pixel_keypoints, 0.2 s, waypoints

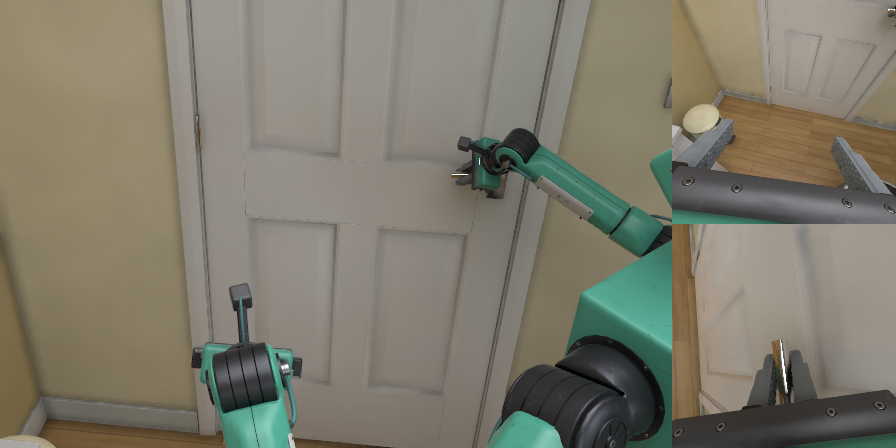R 293 -110 1841, -42 21 88, 6 -96 26, 16. L -122 184 1101, -10 4 99, 99 10 9, 110. Camera 1932, 4 -83 -56

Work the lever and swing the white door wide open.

R649410503625443506624431504 L410713501458701501365690501
